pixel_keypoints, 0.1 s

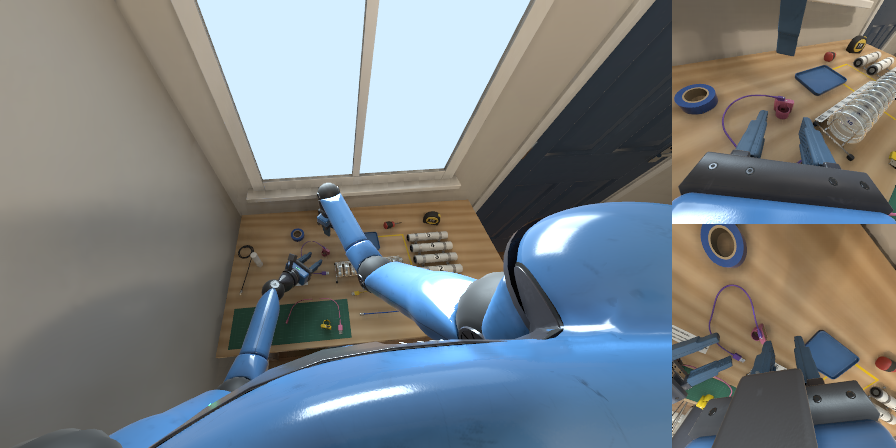R -24 24 942, 1 56 83, 62 -65 44, 30. L -91 147 925, 54 -35 76, 80 50 -33, 45. Base. Camera 903, 0 -57 -82

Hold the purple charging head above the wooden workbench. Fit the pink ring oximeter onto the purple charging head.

done
